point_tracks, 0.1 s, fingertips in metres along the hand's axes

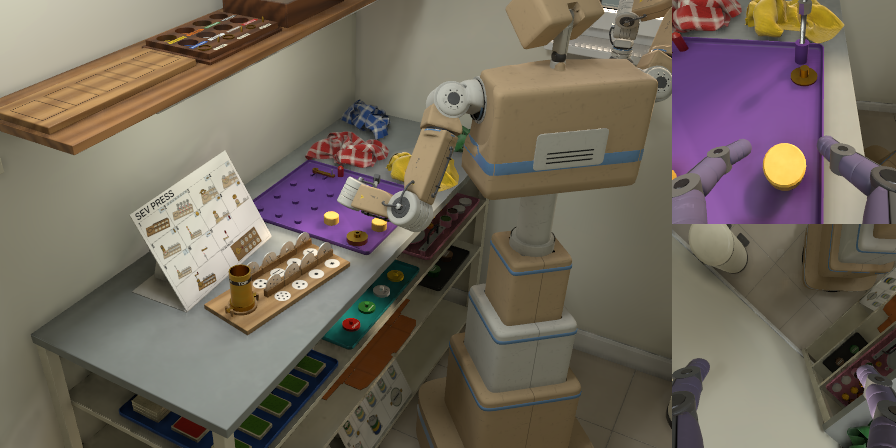R 877 -391 2422, 0 85 53, -98 11 -16, 126, tips 0 -74 146, 0 74 147. L 135 -44 2351, 27 14 95, 94 19 -30, 58, tips 0 37 146, 0 -37 147. Base. Camera 1285, 0 -85 -53
0: (618.1, 63.6, 2.358)
1: (632.0, 98.0, 2.434)
2: (589.6, 101.7, 2.410)
3 thumb: (0.000, -0.074, 0.146)
4 index: (0.000, 0.074, 0.147)
10: (369.7, 202.4, 2.236)
11: (390.7, 211.1, 2.339)
12: (366.8, 206.5, 2.362)
13 thumb: (0.000, 0.037, 0.146)
14 index: (0.000, -0.037, 0.147)
base: (0.000, 0.000, 0.000)

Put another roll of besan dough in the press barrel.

0: (618.1, 63.6, 2.358)
1: (632.0, 98.0, 2.434)
2: (589.5, 101.7, 2.410)
10: (369.6, 203.7, 2.238)
11: (390.9, 212.2, 2.340)
12: (366.8, 207.6, 2.364)
13 thumb: (0.000, 0.038, 0.146)
